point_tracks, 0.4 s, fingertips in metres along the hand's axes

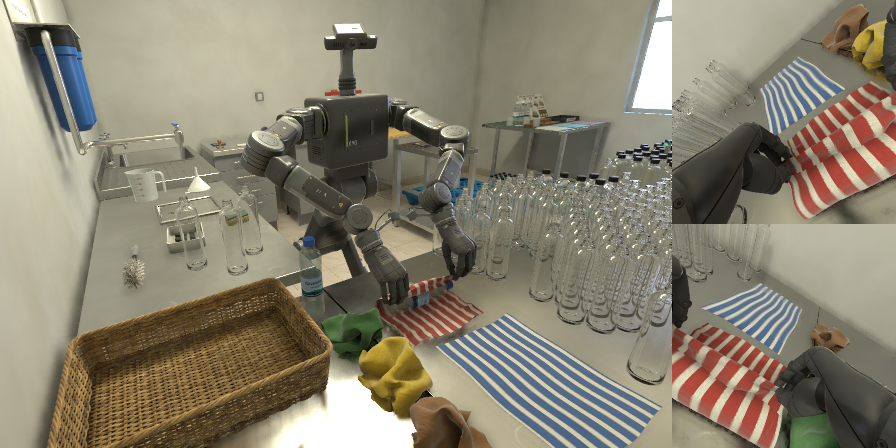R 158 185 917, 20 88 43, 50 29 -82, 0, tips 15 45 122, 21 57 126, 4 54 124, -13 51 122, -27 53 109. L 333 139 1007, 5 93 36, -50 -29 82, 0, tips 19 -47 121, 23 -59 126, 4 -53 124, -13 -51 122, -28 -53 109. Base. Camera 604, -4 -92 -38
0: (390.3, 255.6, 0.866)
1: (394.0, 293.3, 0.925)
2: (399.0, 296.8, 0.909)
3 thumb: (0.015, 0.045, 0.122)
4 index: (0.021, 0.057, 0.126)
5 middle: (0.004, 0.054, 0.124)
6 ring: (-0.013, 0.051, 0.122)
7 little: (-0.027, 0.053, 0.109)
10: (456.3, 233.2, 0.963)
11: (450.6, 271.0, 1.015)
12: (456.1, 273.8, 0.998)
13 thumb: (0.019, -0.047, 0.121)
14 index: (0.023, -0.059, 0.126)
15 middle: (0.004, -0.053, 0.124)
16 ring: (-0.013, -0.051, 0.122)
17 little: (-0.028, -0.053, 0.109)
base: (0.000, 0.000, 0.000)

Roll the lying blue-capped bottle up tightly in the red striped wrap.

0: (392.4, 256.7, 0.859)
1: (394.0, 293.3, 0.925)
2: (403.1, 299.7, 0.895)
3 thumb: (0.015, 0.032, 0.124)
4 index: (0.021, 0.061, 0.125)
5 middle: (0.004, 0.061, 0.126)
6 ring: (-0.012, 0.060, 0.122)
7 little: (-0.028, 0.062, 0.109)
10: (458.9, 234.1, 0.956)
11: (450.8, 270.9, 1.015)
12: (461.0, 276.2, 0.985)
13 thumb: (0.015, -0.030, 0.125)
14 index: (0.021, -0.061, 0.125)
15 middle: (0.004, -0.062, 0.126)
16 ring: (-0.013, -0.062, 0.122)
17 little: (-0.028, -0.063, 0.109)
